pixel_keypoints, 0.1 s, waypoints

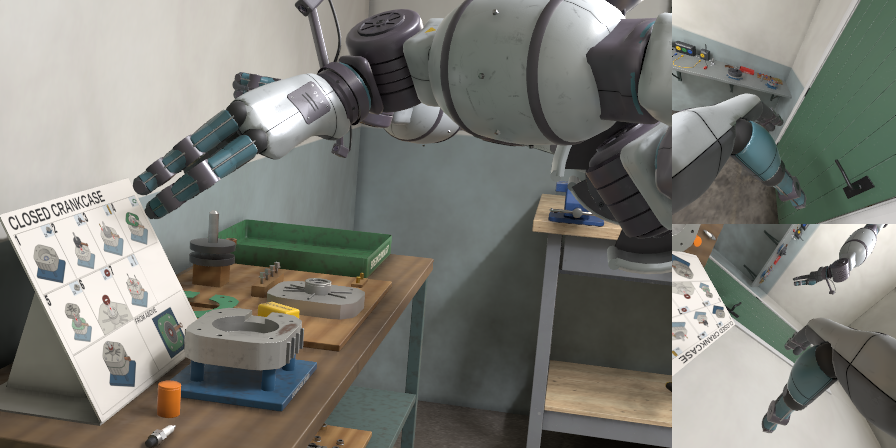R -142 -212 1662, -97 -18 -15, 12 17 -98, 119, tips 21 -14 152, 30 130 154, 6 130 154. L -152 -46 1031, -82 53 23, 15 -19 97, 119, tips 21 14 152, 30 -130 154, 6 -130 154. Base. Camera 1380, 7 -98 -17

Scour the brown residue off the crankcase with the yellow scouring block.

R477333502408337516396327516t500500500i500500500m500500500 L444325499i500500500m500500500 B500500500
